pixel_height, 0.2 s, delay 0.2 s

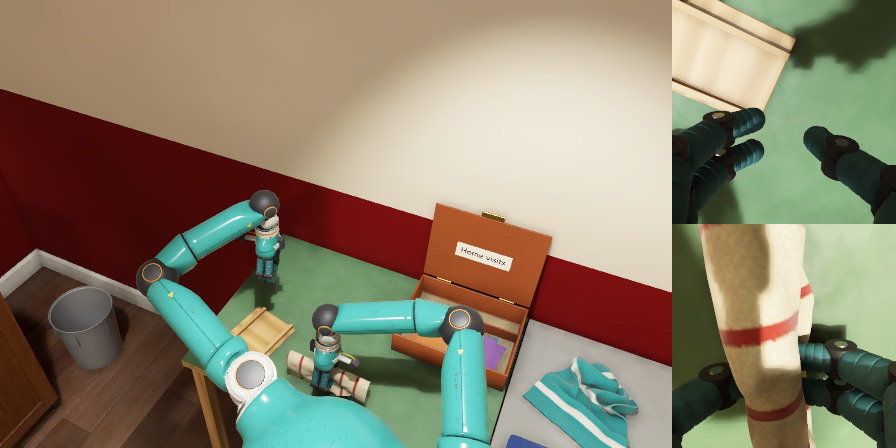R -15 1303 874, 0 100 -1, -44 -1 -90, 7, tips 0 -15 129, 12 8 131, -12 10 131. L -166 1161 1111, 1 100 1, 27 -1 96, 25, tips 0 21 145, 12 -20 146, -12 -21 146. Base. Camera 1336, 0 66 75, 100 0 0

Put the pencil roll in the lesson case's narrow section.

R328377039500500500493t500504498i500496498m500496498 Lt500500500i500499500m500500500 B500500500
